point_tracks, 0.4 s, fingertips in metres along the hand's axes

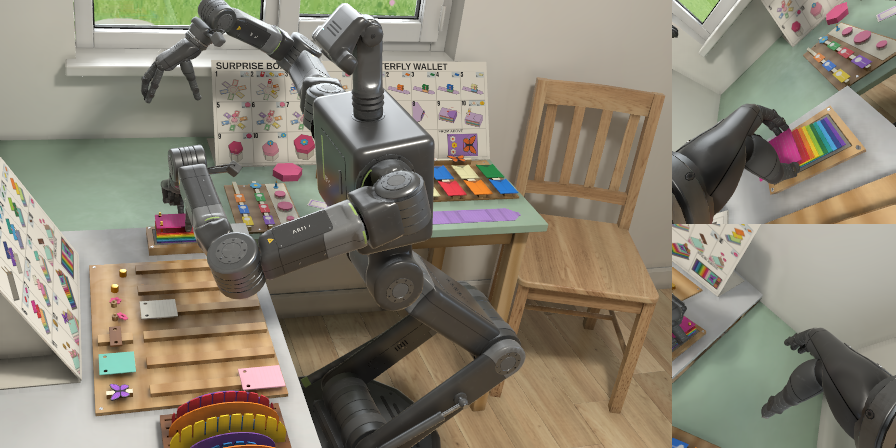R -389 -304 2054, -10 86 50, -94 8 -33, 96, tips 15 -12 123, 21 106 124, 4 106 125, -13 107 122, -28 104 102. L -339 -14 1956, -11 85 51, 27 52 -81, 52, tips 15 -13 124, 24 -80 126, 6 -80 125, -10 -43 55, -22 -42 51. Base. Camera 1060, 10 -86 -50
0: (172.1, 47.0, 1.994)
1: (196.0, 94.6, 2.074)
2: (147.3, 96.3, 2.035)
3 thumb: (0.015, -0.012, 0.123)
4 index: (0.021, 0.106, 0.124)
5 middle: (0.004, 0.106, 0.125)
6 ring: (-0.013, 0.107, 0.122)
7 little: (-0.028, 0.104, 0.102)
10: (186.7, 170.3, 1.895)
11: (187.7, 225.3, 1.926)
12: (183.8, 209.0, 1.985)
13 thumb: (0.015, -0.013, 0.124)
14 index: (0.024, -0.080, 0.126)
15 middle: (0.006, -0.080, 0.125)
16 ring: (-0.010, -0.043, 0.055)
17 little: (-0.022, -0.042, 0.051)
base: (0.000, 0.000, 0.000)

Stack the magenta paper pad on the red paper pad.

0: (172.1, 47.0, 1.994)
1: (196.0, 94.6, 2.073)
2: (147.2, 96.3, 2.035)
10: (186.8, 173.5, 1.900)
11: (187.4, 226.5, 1.938)
12: (184.2, 213.6, 1.984)
13 thumb: (0.017, -0.041, 0.118)
14 index: (0.022, -0.066, 0.123)
15 middle: (0.006, -0.066, 0.122)
17 little: (-0.021, -0.042, 0.051)
